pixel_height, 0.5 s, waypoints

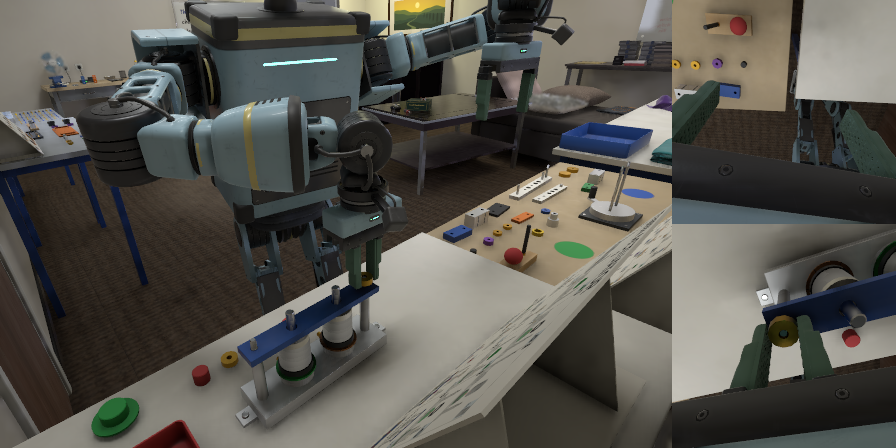R 29 335 494, 0 100 1, -80 1 -61, 25. L 326 148 781, 0 100 0, -86 0 -51, 110. Base. Camera 462, -2 45 90, 100 4 0

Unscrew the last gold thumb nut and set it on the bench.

R363273129499415500475 L502109313 B500500500
